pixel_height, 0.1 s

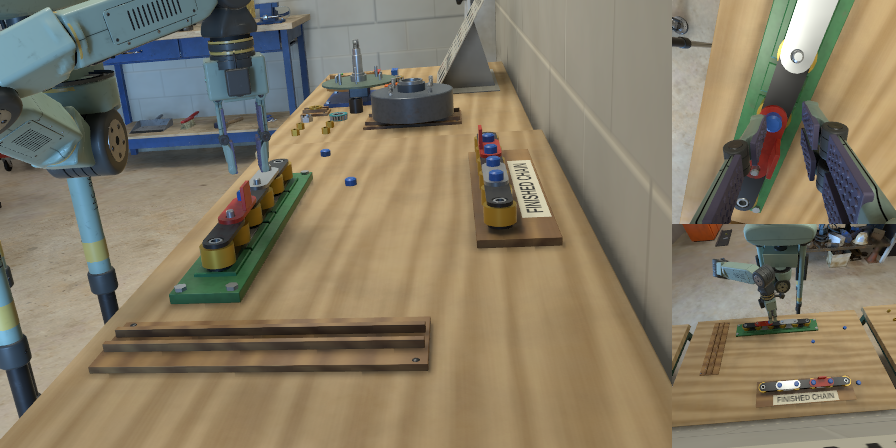R -155 263 1061, 0 100 0, 98 0 20, 32. Base. Camera 380, -3 33 94, 100 9 0

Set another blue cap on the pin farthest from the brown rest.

R268152112500500500500 B500500500
